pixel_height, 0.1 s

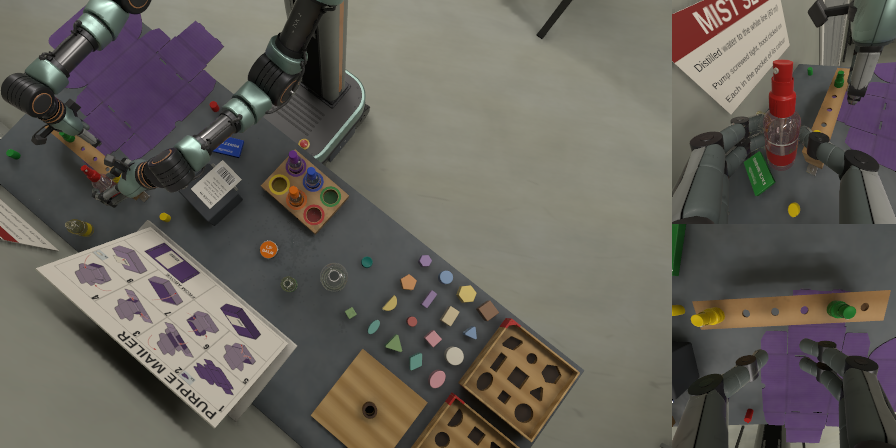R -619 1146 421, 2 100 0, -77 1 63, 34, tips 0 -26 146, 12 25 146, -12 25 146. L -533 1084 280, -84 55 2, 21 29 94, 31, tips 0 22 143, 12 -26 147, -12 -26 147. Base. Camera 1303, 0 99 17, 100 0 0

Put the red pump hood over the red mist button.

R089134159500500501501t500500500i500501500m500500500 L108182222500500501485t500473488i500526490m500526490 B465523500
